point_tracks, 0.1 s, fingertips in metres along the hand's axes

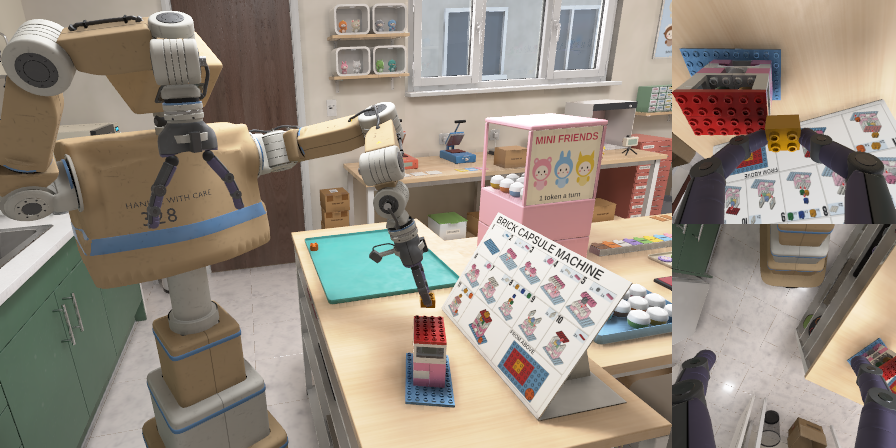R -233 -23 741, 4 94 33, 80 -23 56, 126, tips 0 -74 146, 0 74 147. L 199 157 963, 36 89 28, 10 -34 94, 26, tips 0 21 146, 0 -21 146. Base. Camera 629, -4 -94 -33
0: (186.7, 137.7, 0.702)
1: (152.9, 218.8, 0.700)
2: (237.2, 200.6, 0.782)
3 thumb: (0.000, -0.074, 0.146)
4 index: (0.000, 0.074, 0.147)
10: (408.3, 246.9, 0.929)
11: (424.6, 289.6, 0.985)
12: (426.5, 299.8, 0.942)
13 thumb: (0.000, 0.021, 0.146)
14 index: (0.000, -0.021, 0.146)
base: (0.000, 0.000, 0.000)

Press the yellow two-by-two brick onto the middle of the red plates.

0: (186.6, 137.7, 0.702)
1: (152.9, 218.8, 0.700)
2: (237.2, 200.5, 0.782)
10: (408.3, 253.8, 0.884)
11: (426.4, 300.3, 0.930)
12: (427.3, 307.8, 0.901)
13 thumb: (0.000, 0.006, 0.140)
14 index: (0.000, 0.000, 0.138)
